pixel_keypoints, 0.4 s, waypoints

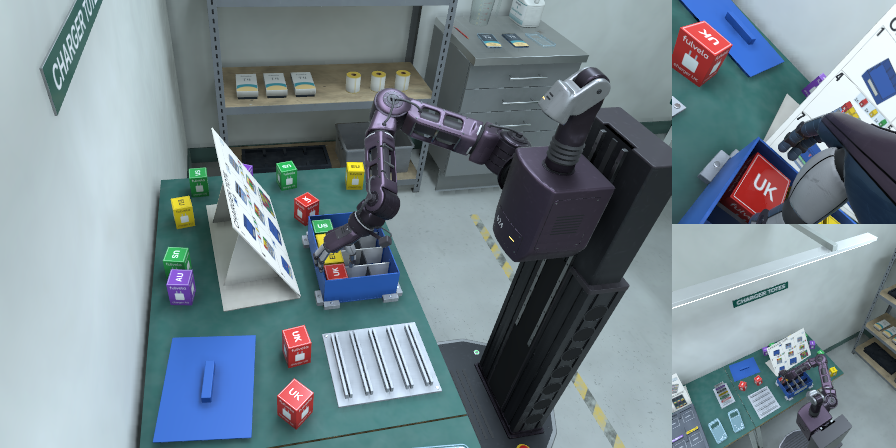R 0 100 1267, -7 74 67, -98 8 -19, 61, tips 13 2 105, 20 76 105, 5 76 105, -8 34 54, -19 33 47. Base. Camera 998, 6 -76 -65

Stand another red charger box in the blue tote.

R498506467512560470476565467t500498500i500503500m500503500r500500501l501499503 B500500500
